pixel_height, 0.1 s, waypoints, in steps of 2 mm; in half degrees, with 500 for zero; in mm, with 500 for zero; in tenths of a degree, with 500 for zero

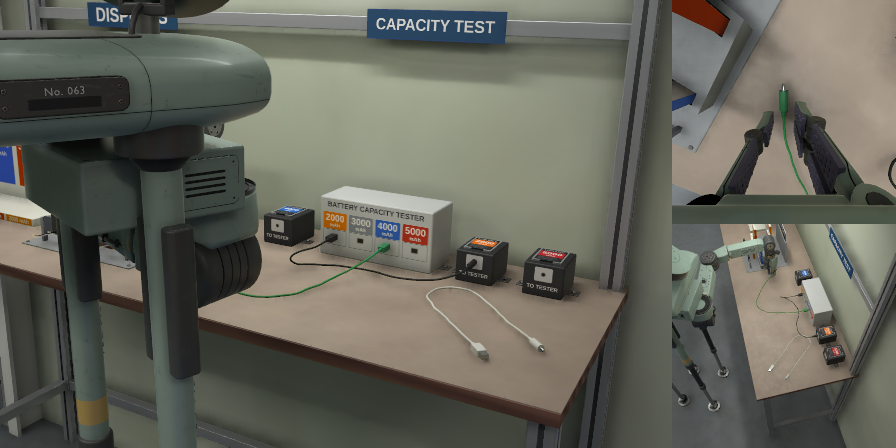R -268 487 1532, 0 100 0, 99 0 12, 26. Base. Camera 1375, 1 28 96, 100 -2 0

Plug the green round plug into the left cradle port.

R205245435500500501500 B500500500
